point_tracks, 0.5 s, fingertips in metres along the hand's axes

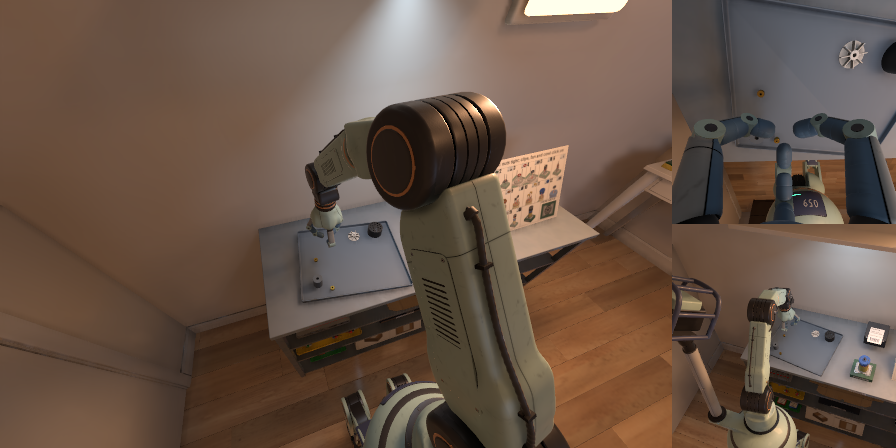R -28 46 741, 1 67 74, 97 17 -17, 23, tips 0 -19 132, 17 10 133, -17 10 133. Base. Camera 1515, 0 -67 -74
0: (325.0, 211.3, 0.651)
1: (320.4, 235.8, 0.744)
2: (332.9, 238.2, 0.737)
3 thumb: (0.000, -0.019, 0.132)
4 index: (0.017, 0.010, 0.133)
5 middle: (-0.017, 0.010, 0.133)
base: (0.000, 0.000, 0.000)

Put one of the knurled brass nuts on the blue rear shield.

0: (312.2, 232.8, 0.717)
1: (309.7, 251.7, 0.813)
2: (320.0, 256.3, 0.799)
